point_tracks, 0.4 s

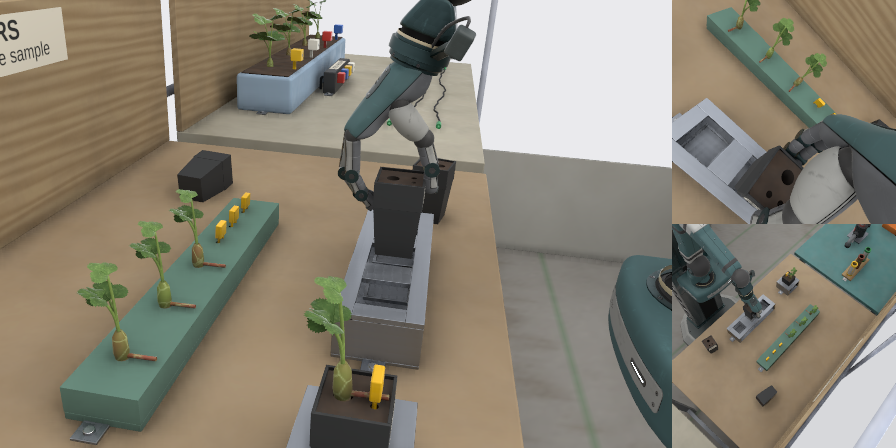R 70 -39 682, 31 89 34, -93 22 29, 53, tips 16 12 124, 21 80 125, 4 81 125. Base. Camera 1199, 5 -91 -41
0: (366.1, 85.6, 0.642)
1: (429.4, 180.6, 0.672)
2: (366.6, 196.0, 0.693)
3: (0.016, 0.012, 0.124)
4: (0.021, 0.080, 0.125)
5: (0.004, 0.081, 0.125)
base: (0.000, 0.000, 0.000)

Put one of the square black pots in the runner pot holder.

0: (365.8, 98.2, 0.645)
1: (419.7, 194.7, 0.680)
2: (369.8, 205.5, 0.695)
3: (0.017, 0.027, 0.123)
4: (0.021, 0.069, 0.124)
5: (0.004, 0.074, 0.124)
